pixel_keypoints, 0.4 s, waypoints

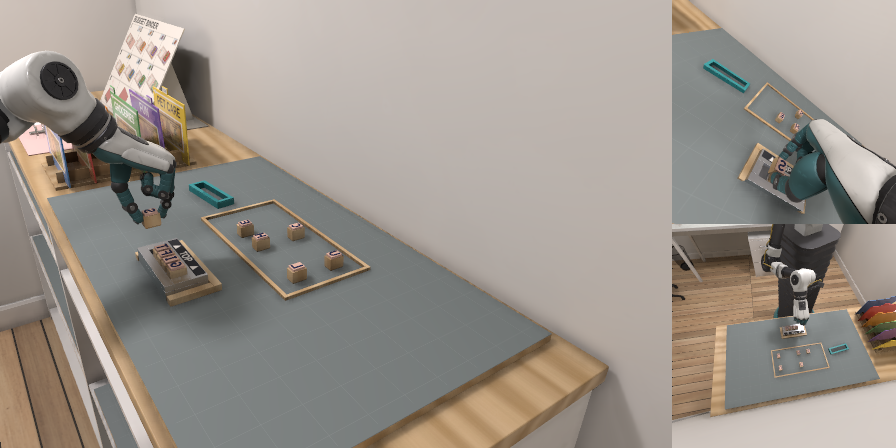R -270 -18 784, -2 89 45, 83 -24 51, 10, tips 15 28 124, 15 62 125, 6 45 63, -10 43 56, -22 42 50. Base. Camera 440, 2 -89 -45

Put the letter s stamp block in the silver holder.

R307363501310484504325479498t502520494i503481493r500500500l500500500 B501499501
